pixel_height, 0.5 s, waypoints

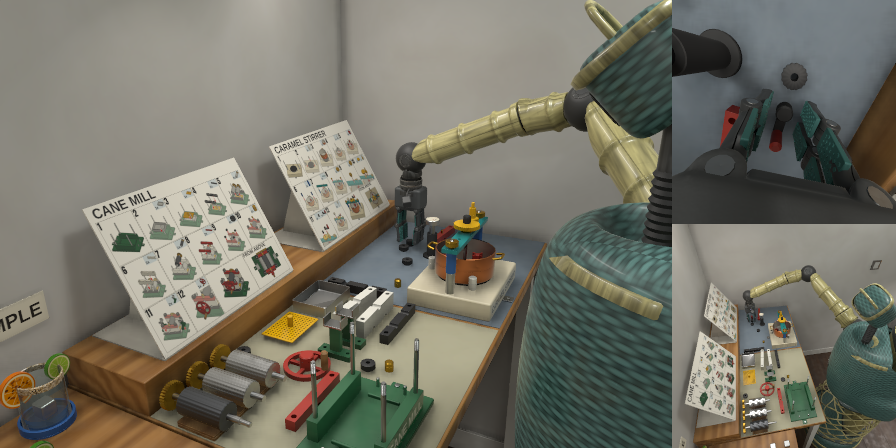R 201 600 1541, 0 100 0, -84 0 54, 38. Base. Camera 632, -1 34 94, 100 3 0

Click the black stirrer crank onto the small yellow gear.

R409238021500500500500 B500500500
